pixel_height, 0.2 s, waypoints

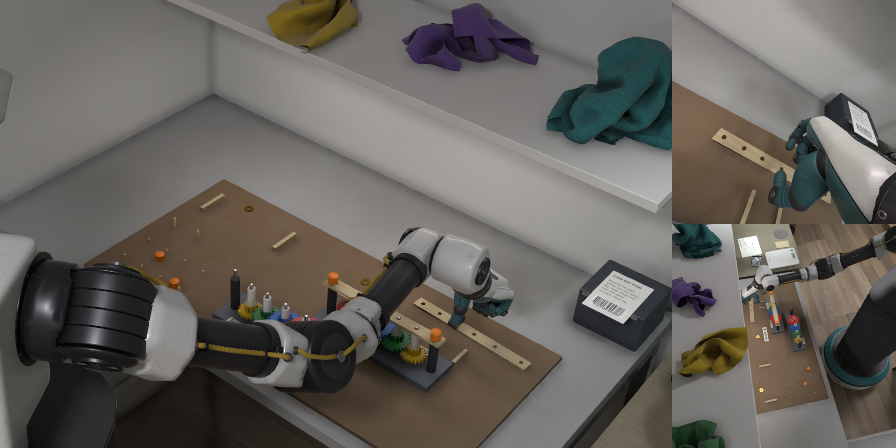R 283 1221 1396, -8 99 7, 67 1 74, 19, tips 17 23 106, 17 71 108, 6 44 74, -10 40 66, -21 39 60. Base. Camera 1263, 3 60 80, 100 -5 0

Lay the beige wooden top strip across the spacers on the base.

R468318039500500500501t500500500i500500500m500500500r500500500l500500499 B500500500
